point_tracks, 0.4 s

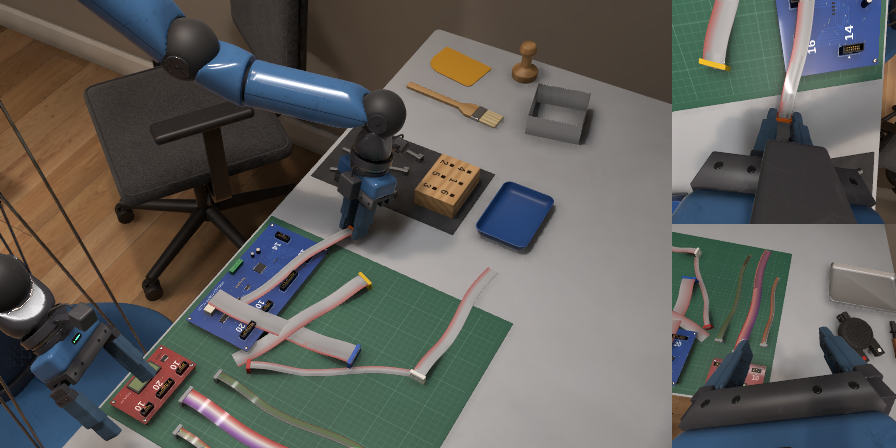R -274 230 1166, 65 70 29, -27 57 -78, 94. L 31 3 1515, -18 78 60, -63 -56 54, 22. Camera 1946, -4 -67 -74
0: (57.5, 338.0, 1.132)
1: (144.4, 368.6, 1.211)
2: (104.9, 431.7, 1.122)
10: (367.4, 167.3, 1.443)
11: (345.1, 218.3, 1.526)
12: (360.8, 231.9, 1.504)

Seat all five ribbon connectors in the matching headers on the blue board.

10: (359.3, 150.8, 1.414)
11: (347.7, 208.7, 1.491)
12: (355.4, 214.7, 1.480)
